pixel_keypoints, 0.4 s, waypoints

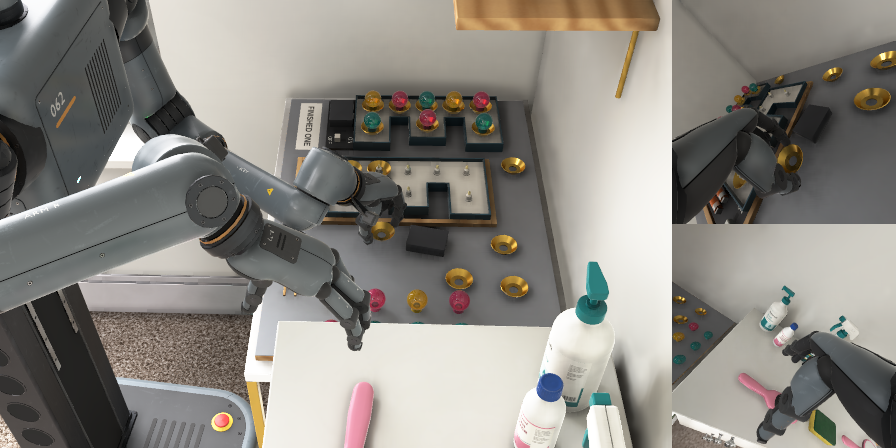R -35 92 870, 1 70 71, 99 10 -11, 96, tips 17 -13 122, 29 106 123, 6 107 125, -18 107 121. L 77 4 1403, 6 68 74, -68 56 -47, 27, tips 17 -16 124, 26 -74 125, 6 -44 73, -13 -40 65. Camera 1850, -3 -70 -72

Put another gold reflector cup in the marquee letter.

R462510500415617500520634500t500500500i500500500m500500500r500500500 L552379511544466511560446509t500498500i500501499m500500501r500500501
